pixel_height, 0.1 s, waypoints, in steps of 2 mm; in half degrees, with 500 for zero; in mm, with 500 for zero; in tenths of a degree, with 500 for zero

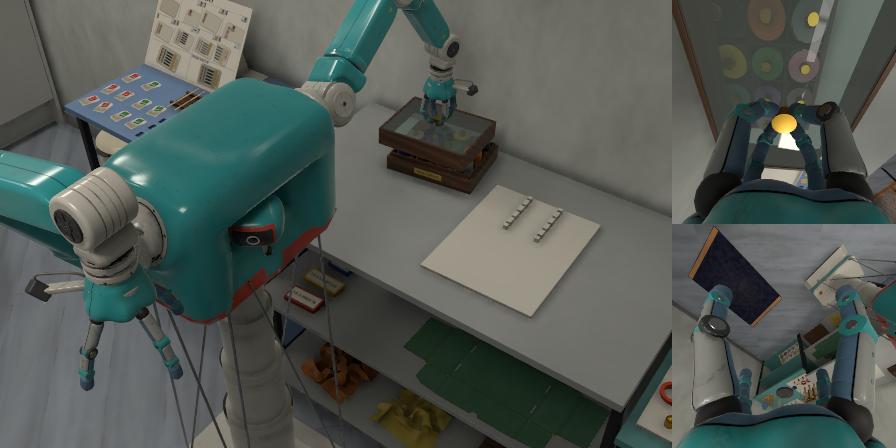R -271 735 647, 0 100 0, 60 0 80, 126, tips 0 -73 123, 72 0 123, 0 72 123, -72 0 123. L 233 1151 1770, 0 100 -1, 30 -1 -95, 19, tips 0 17 122, 16 0 123, 0 -16 123, -16 0 122. Base. Camera 2109, -2 65 76, 100 3 0

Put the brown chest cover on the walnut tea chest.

R132342687i500500500r500500500 L445118472500498500485t500476484i464500471m500536471r532500476 B500500500
